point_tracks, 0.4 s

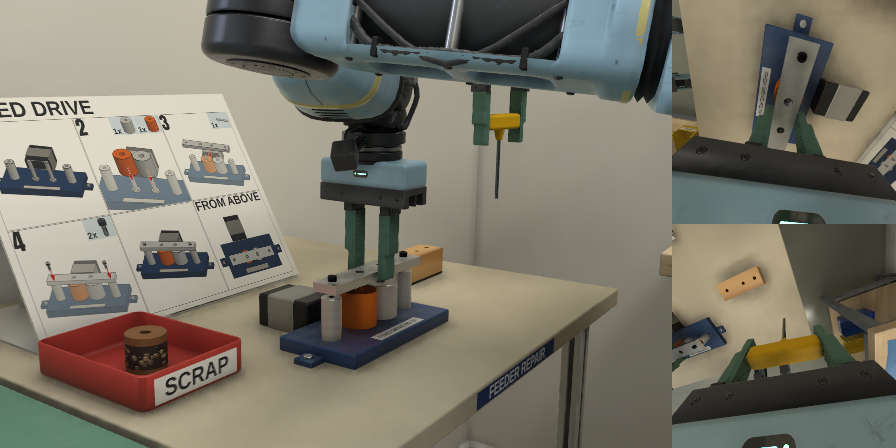R 234 -127 1103, -1 98 18, 70 -13 71, 79. L 39 47 866, -1 98 19, -81 -12 58, 29. Base. Camera 289, 0 -98 -19
0: (501.9, 48.7, 1.081)
1: (478.3, 136.0, 1.068)
2: (516.2, 132.9, 1.138)
10: (372.2, 158.5, 0.843)
11: (352.0, 261.5, 0.880)
12: (388.6, 268.2, 0.852)
base: (0.000, 0.000, 0.000)

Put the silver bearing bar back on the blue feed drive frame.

0: (501.9, 48.3, 1.080)
1: (480.4, 135.5, 1.071)
2: (514.5, 132.7, 1.134)
10: (372.4, 161.4, 0.844)
11: (362.8, 266.1, 0.873)
12: (377.9, 268.9, 0.861)
